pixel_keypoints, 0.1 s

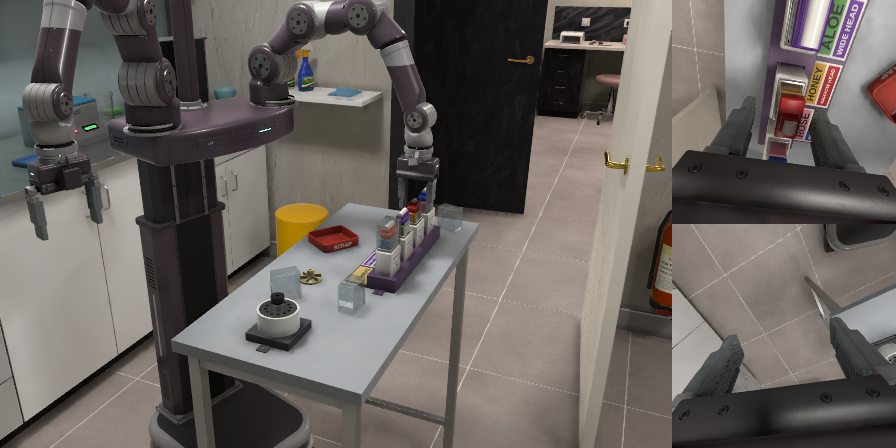R -490 0 1163, 1 93 38, 67 -28 68, 94. L 203 -49 1599, 0 93 38, -90 -16 40, 59. Base. Camera 696, -1 -93 -38

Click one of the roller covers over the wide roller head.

R224405500204512500263486500 L581392497564458497594465497
